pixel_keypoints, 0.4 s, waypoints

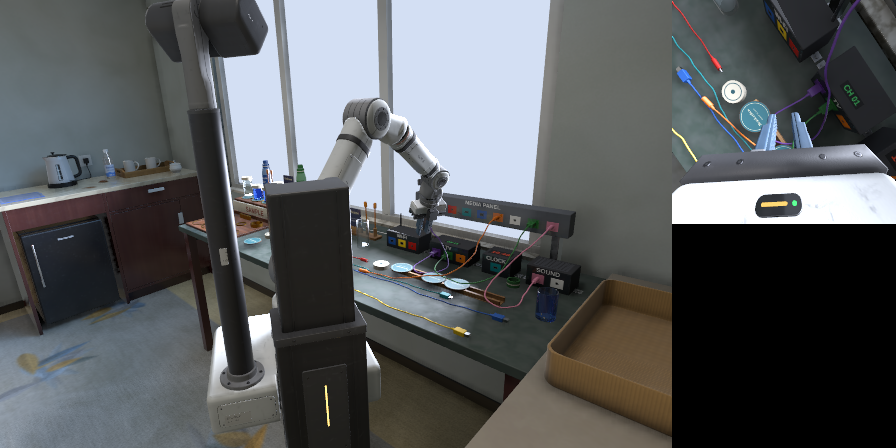R 302 22 1428, -4 77 63, 97 -13 22, 21. Base. Camera 615, -6 -95 -30

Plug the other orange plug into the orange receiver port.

R563484515550529502558524513 B500500500
